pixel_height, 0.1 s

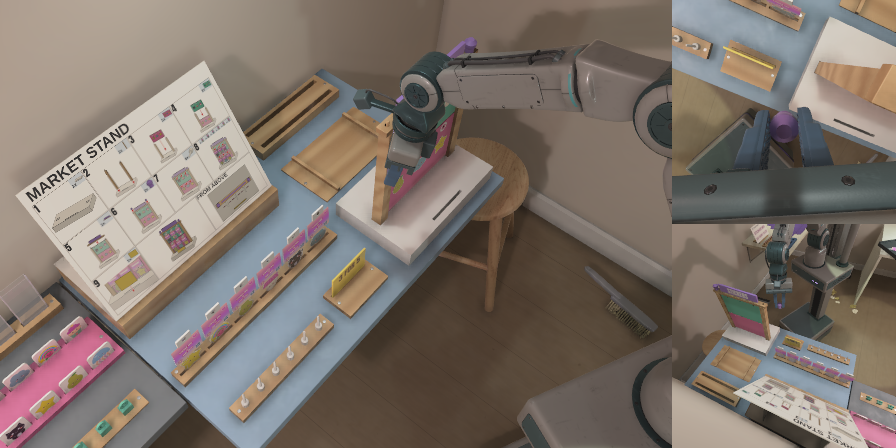R 103 926 743, -17 98 4, 22 0 98, 22. Base. Camera 1218, 0 83 57, 100 -1 0

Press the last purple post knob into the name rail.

R395141346500482500478 B500500500
